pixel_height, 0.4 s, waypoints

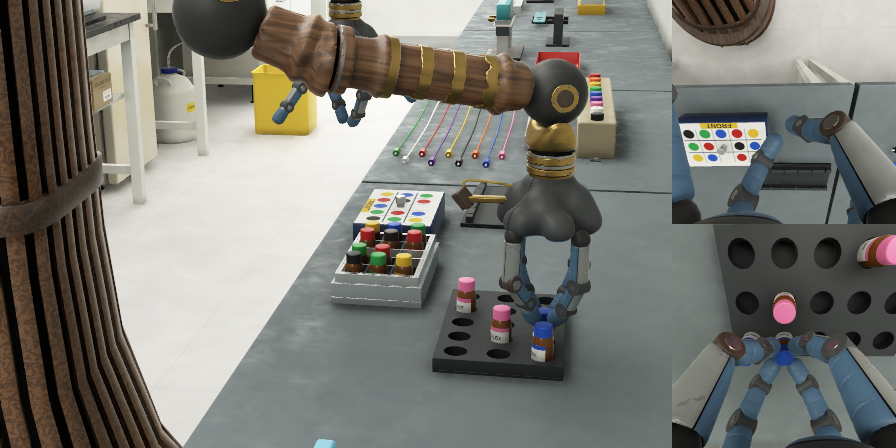R 259 557 1347, 0 100 0, 84 0 55, 19, tips 0 -20 179, 20 0 180, 0 19 180, -19 0 180. L 13 451 2036, 1 100 0, -53 0 85, 12, tips 0 16 179, 146 0 158, 0 -16 179, -146 0 158. Camera 625, -1 31 95, 100 2 0

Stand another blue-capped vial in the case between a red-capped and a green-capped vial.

R543292088500502500483t500512493i482500489m500482489r518500489 L347115173500500500501t500500500i500500500m500500500r500500500
